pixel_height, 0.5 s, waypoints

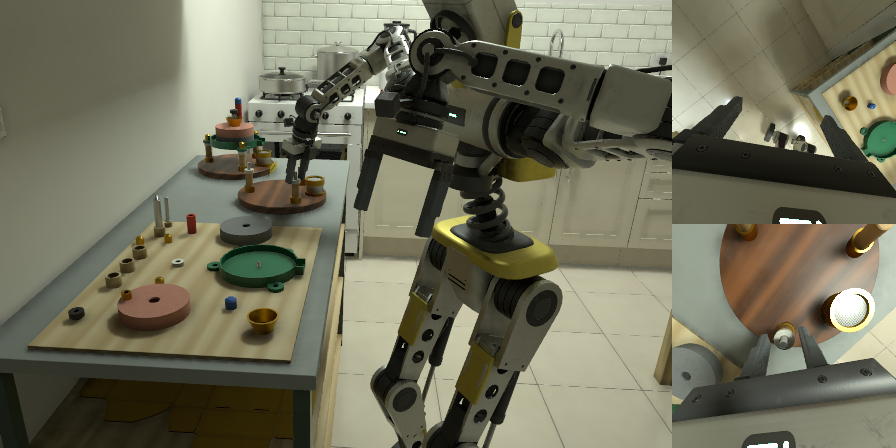R -107 474 1551, -20 96 17, 65 0 76, 40. L 79 264 706, -24 95 -19, -61 0 79, 110. Base. Camera 575, 1 37 93, 100 -2 0

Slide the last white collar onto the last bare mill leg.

R292163143500500500503 B500500500
